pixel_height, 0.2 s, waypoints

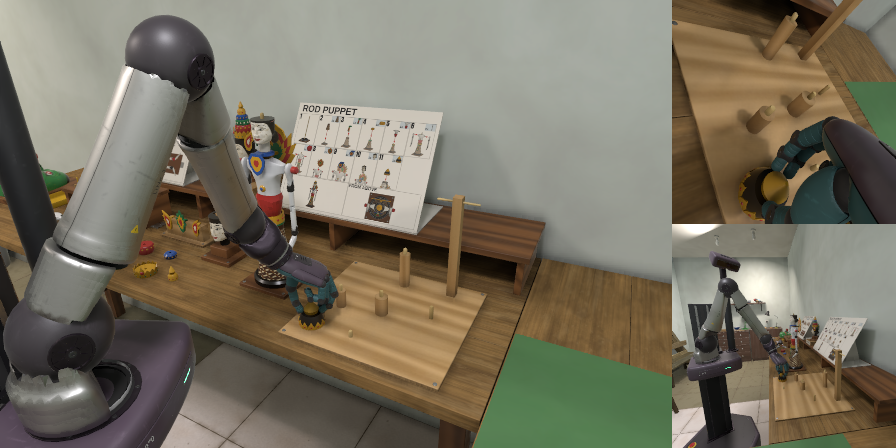R -72 550 799, 0 100 0, 99 0 17, 29, tips 15 23 124, 24 67 125, 7 68 126, -10 40 66, -21 39 60. Base. Camera 592, -2 42 91, 100 4 0

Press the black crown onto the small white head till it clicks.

R311305042500500500499t500499500i500496500m500500500r500500500l500500500
